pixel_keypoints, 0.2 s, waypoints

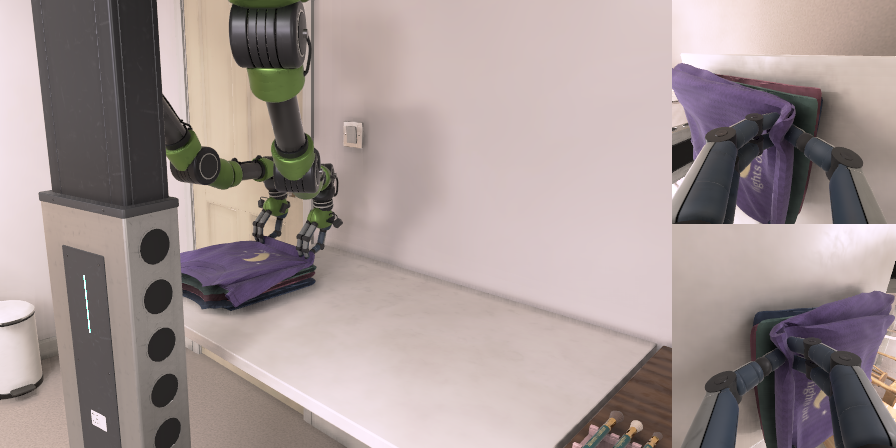R -86 89 1681, -35 93 -12, -55 -31 -78, 0, tips 0 -6 141, 12 10 145, -12 12 145. L -233 52 1820, -35 93 -13, 63 34 70, 0, tips 0 7 141, 12 -11 145, -12 -10 145. Base. Camera 590, 1 -97 -25

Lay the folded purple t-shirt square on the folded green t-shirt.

R486489503473546502469543502t500516491i500482492m500482491 L442472501429525499427523503t500482490i500519492m500518492
